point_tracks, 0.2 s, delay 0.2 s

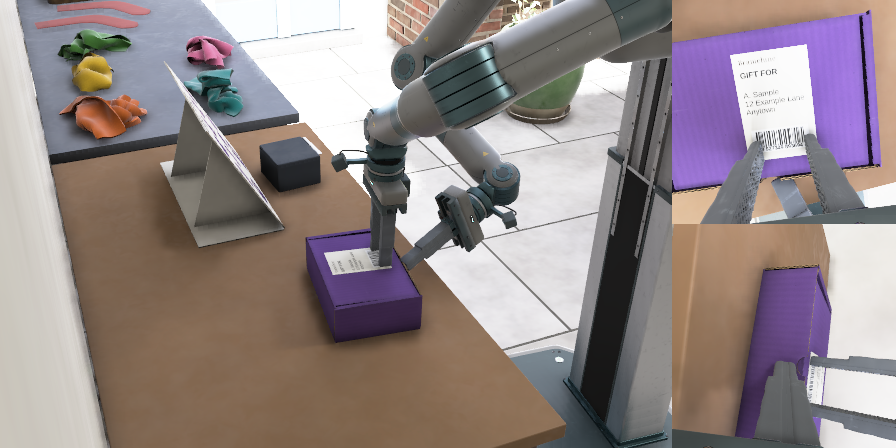R 139 73 1605, -75 60 -27, -38 -74 -56, 0. L 86 53 1585, -2 86 52, -24 -50 83, 45. Base. Camera 959, -1 -85 -52
0: (451.5, 223.8, 1.637)
1: (408.8, 264.7, 1.610)
2: (405.4, 257.3, 1.599)
10: (382.9, 195.8, 1.523)
11: (375.2, 241.8, 1.612)
12: (385.0, 260.1, 1.558)
base: (0.000, 0.000, 0.000)

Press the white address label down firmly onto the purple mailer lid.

0: (458.1, 219.0, 1.640)
1: (415.5, 259.7, 1.612)
2: (412.0, 252.1, 1.601)
10: (384.3, 187.4, 1.513)
11: (378.1, 233.9, 1.603)
12: (388.1, 252.1, 1.548)
